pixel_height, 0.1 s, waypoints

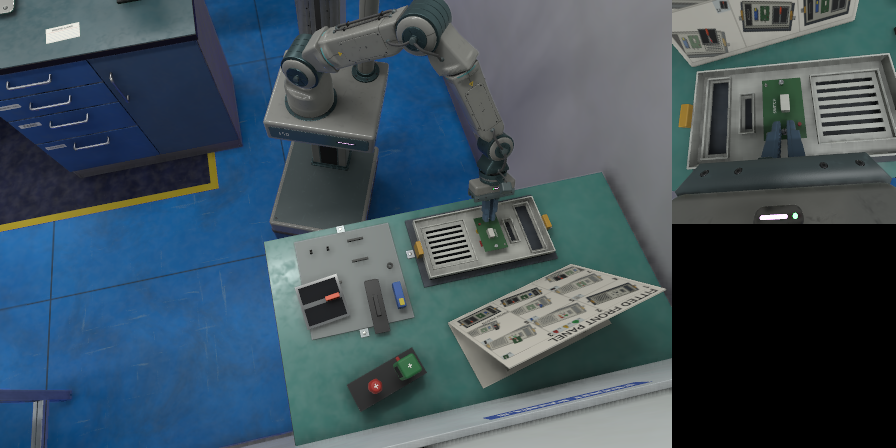R 404 1110 466, 11 84 -53, -98 0 -21, 8. Base. Camera 1176, -3 93 37, 100 3 0

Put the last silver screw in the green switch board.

R487216061499501501497 B500500500
